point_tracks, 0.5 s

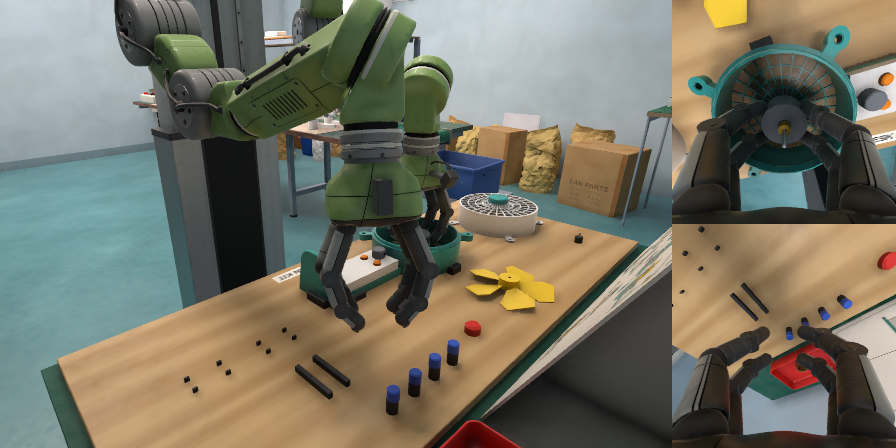R 41 86 433, 4 98 17, 99 -6 12, 30, tips 18 -23 147, 18 23 147, -18 23 146, -18 -23 147. L 142 20 753, 1 93 37, -92 15 -36, 34, tips 21 24 146, 18 -26 147, -18 -23 146, -18 25 146. Base. Camera 351, -2 -93 -37
0: (371.5, 190.3, 0.413)
1: (351.2, 309.1, 0.430)
2: (398.7, 304.8, 0.436)
3: (0.018, -0.023, 0.147)
4: (0.018, 0.023, 0.147)
5: (-0.018, 0.023, 0.146)
6: (-0.018, -0.023, 0.147)
10: (418.3, 168.3, 0.709)
11: (401.1, 236.5, 0.744)
12: (427.0, 231.5, 0.763)
13: (0.021, 0.024, 0.146)
14: (0.018, -0.026, 0.147)
15: (-0.018, -0.023, 0.146)
16: (-0.018, 0.025, 0.146)
base: (0.000, 0.000, 0.000)

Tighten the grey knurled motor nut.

0: (371.4, 190.5, 0.412)
1: (351.0, 309.4, 0.430)
2: (398.6, 305.1, 0.435)
3: (0.018, -0.023, 0.146)
5: (-0.018, 0.023, 0.147)
10: (418.4, 168.4, 0.709)
11: (397.5, 237.2, 0.741)
12: (430.4, 231.1, 0.765)
13: (0.019, 0.033, 0.146)
14: (0.018, -0.033, 0.146)
15: (-0.018, -0.033, 0.146)
16: (-0.018, 0.031, 0.146)
